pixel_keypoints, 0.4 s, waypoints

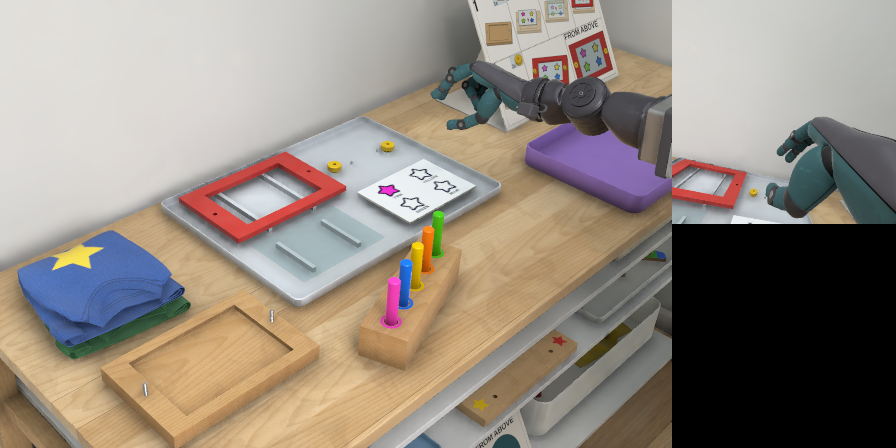R 177 -184 1383, -70 42 58, -34 -91 26, 38, tips 15 21 122, 24 74 123, 6 74 123, -9 31 78, -18 32 70. Base. Camera 842, 3 -83 -56

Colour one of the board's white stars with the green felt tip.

R644292460611401460581359456t500500500i500500500m500500500r500500500l501500500
